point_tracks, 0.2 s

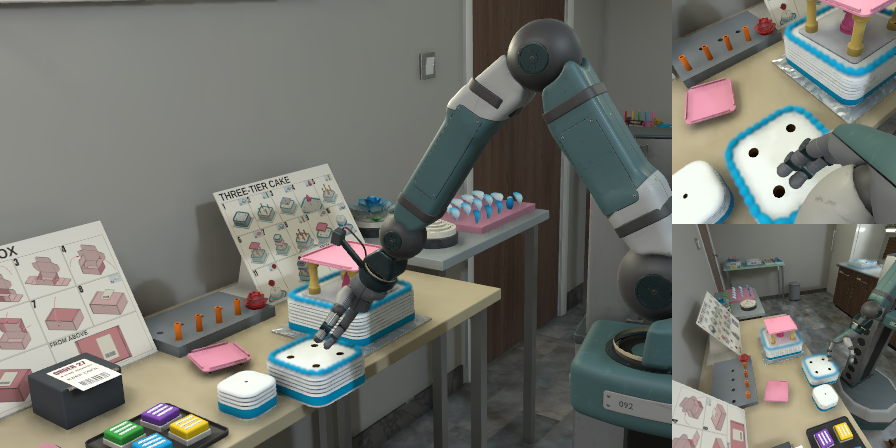R -22 194 1361, -61 78 -11, 9 20 98, 77, tips 15 1 124, 24 93 126, 6 93 125. Base. Camera 1413, -5 -97 -25
0: (365.1, 280.9, 1.374)
1: (319.4, 334.6, 1.314)
2: (325.2, 338.0, 1.408)
3: (0.015, 0.001, 0.124)
4: (0.024, 0.093, 0.126)
5: (0.006, 0.093, 0.125)
base: (0.000, 0.000, 0.000)

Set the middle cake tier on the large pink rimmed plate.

0: (385.0, 292.2, 1.348)
1: (324.3, 332.1, 1.296)
2: (336.5, 343.7, 1.385)
